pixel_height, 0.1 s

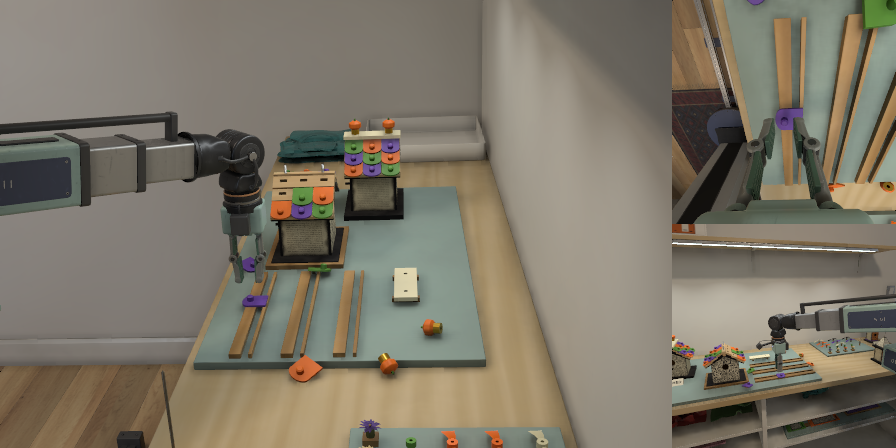R -191 652 1459, 0 100 0, 100 0 -7, 24. Base. Camera 730, -2 36 93, 100 5 0

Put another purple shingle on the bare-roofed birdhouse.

R248274074500500500500
